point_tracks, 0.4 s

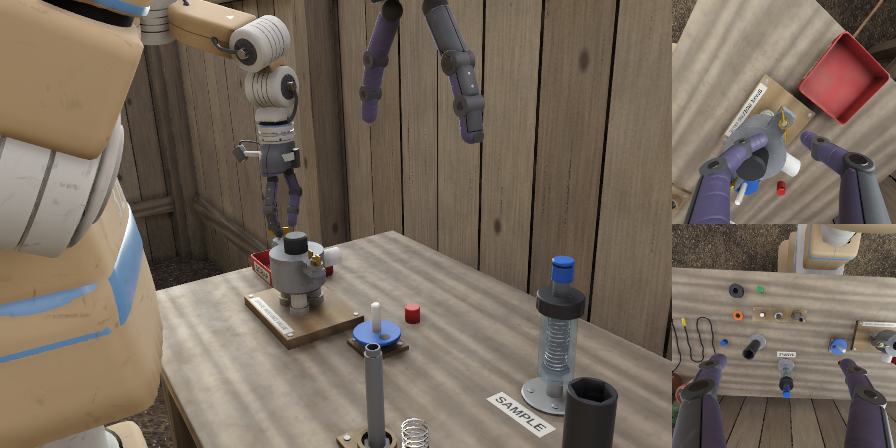R 69 -95 511, 6 94 32, -49 -25 84, 126, tips 0 -74 146, 0 74 147. L -89 0 1018, 6 94 32, 35 -32 88, 37, tips 0 27 146, 0 -27 146. Base. Camera 1296, -6 -94 -33
0: (410.7, -33.7, 0.472)
1: (469.4, 123.9, 0.450)
2: (368.5, 107.3, 0.572)
3: (0.000, -0.074, 0.146)
4: (0.000, 0.074, 0.147)
10: (277.8, 155.6, 0.979)
11: (291.1, 217.6, 1.043)
12: (277.2, 228.2, 0.993)
13: (0.000, 0.027, 0.146)
14: (0.000, -0.027, 0.146)
base: (0.000, 0.000, 0.000)

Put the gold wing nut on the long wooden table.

0: (410.6, -33.7, 0.472)
1: (469.6, 123.8, 0.450)
2: (368.6, 107.4, 0.572)
10: (277.6, 156.4, 0.980)
11: (290.8, 218.4, 1.043)
12: (277.0, 229.0, 0.994)
14: (0.000, -0.026, 0.146)
